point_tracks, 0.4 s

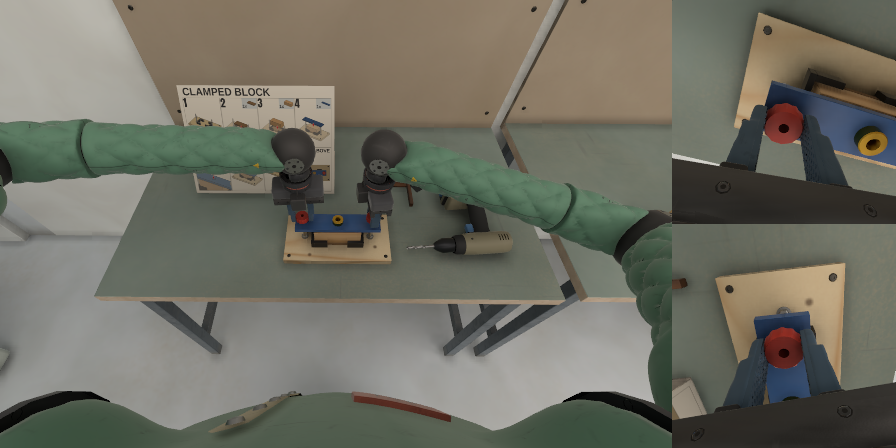R 92 -18 776, 0 58 82, 11 81 -57, 30. L -84 -21 776, 0 58 82, 100 -5 4, 32. Base. Head 0 54. Camera 1512, 0 -58 -82
0: (377.5, 183.0, 0.678)
1: (370.3, 208.0, 0.791)
2: (373.9, 224.1, 0.762)
10: (296.3, 181.7, 0.678)
11: (311.6, 214.2, 0.777)
12: (290.7, 215.3, 0.775)
base: (0.000, 0.000, 0.000)
head: (0.001, 0.948)

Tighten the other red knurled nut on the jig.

0: (377.4, 182.9, 0.679)
1: (363.3, 207.8, 0.792)
2: (381.1, 224.2, 0.763)
10: (296.8, 181.8, 0.678)
11: (312.6, 208.6, 0.788)
12: (290.1, 221.5, 0.764)
head: (0.002, 0.947)
